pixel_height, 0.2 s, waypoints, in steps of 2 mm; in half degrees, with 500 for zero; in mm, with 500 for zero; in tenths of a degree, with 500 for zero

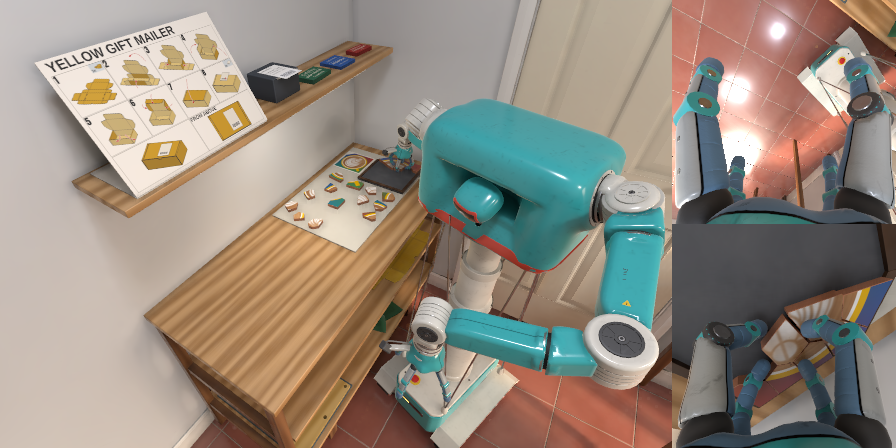R 246 940 1446, -5 97 24, 45 -19 87, 46, tips 0 -30 123, 30 0 123, 0 30 123, -29 0 123. L 158 845 421, 0 100 0, -64 0 77, 126, tips 0 73 123, 73 0 123, 0 -73 123, -73 0 123. Base. Camera 1797, -3 66 75, 100 5 0

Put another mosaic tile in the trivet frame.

R399163432500500500501t500500500i500500500m500500500r500500500 B500500500
